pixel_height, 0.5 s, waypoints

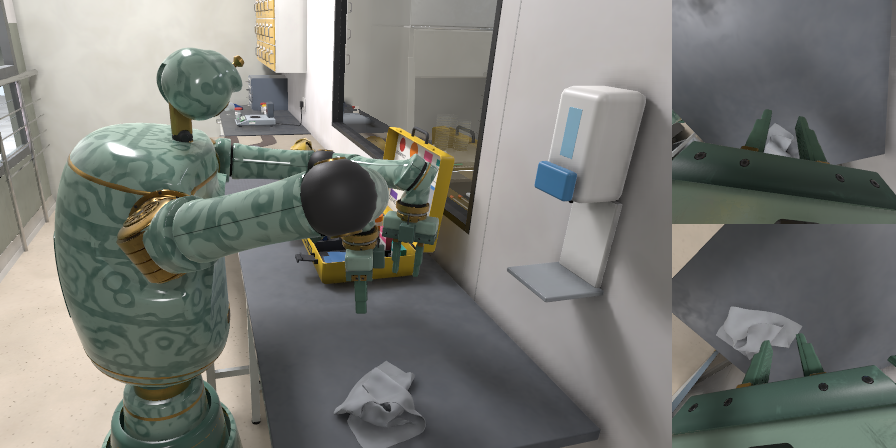R 63 492 812, 8 100 0, 9 -1 100, 34. L 168 495 958, -2 100 -5, 94 0 -34, 34. Base. Camera 663, 1 38 93, 100 -3 0

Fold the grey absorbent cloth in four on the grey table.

R359324165500515501500 L399275159500449500500
